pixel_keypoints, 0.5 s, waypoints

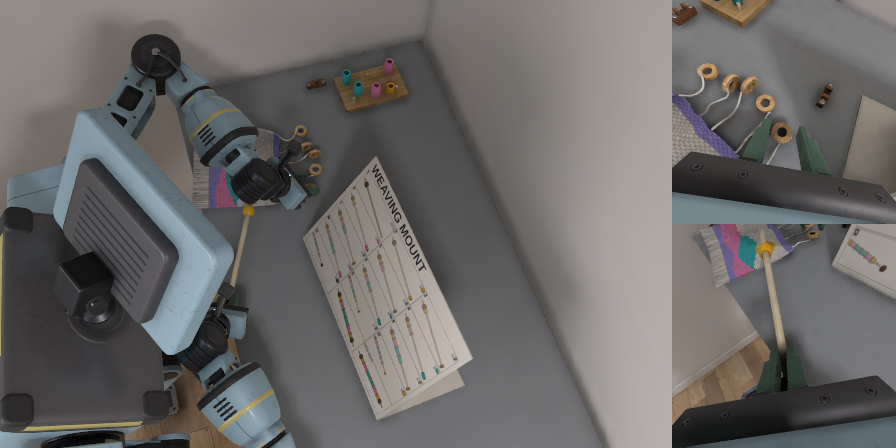R -220 153 1483, 9 -32 94, 99 15 -5, 9. L -62 -88 1599, 48 -2 88, 60 74 -31, 36. Base. Camera 1440, 3 -43 -90

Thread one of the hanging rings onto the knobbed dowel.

R379648500388608500398610500 L444441512481456511466429511 B500500500
